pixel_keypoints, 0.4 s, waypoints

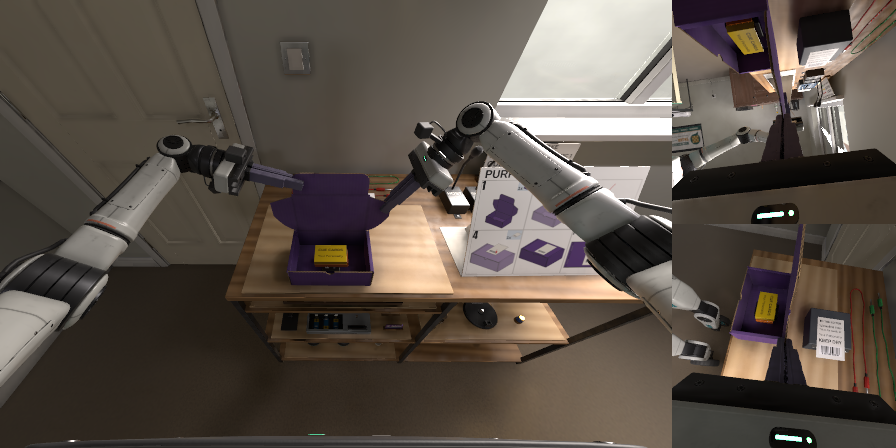R 130 -45 586, -54 57 61, 1 -73 68, 2. L -90 -97 533, 96 20 21, 0 -73 68, 2. Base. Head 0 47. Camera 572, 0 -68 -73

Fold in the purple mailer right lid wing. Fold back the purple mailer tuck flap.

R584424499549475504548470495 L408428483462439486461446502 E500500
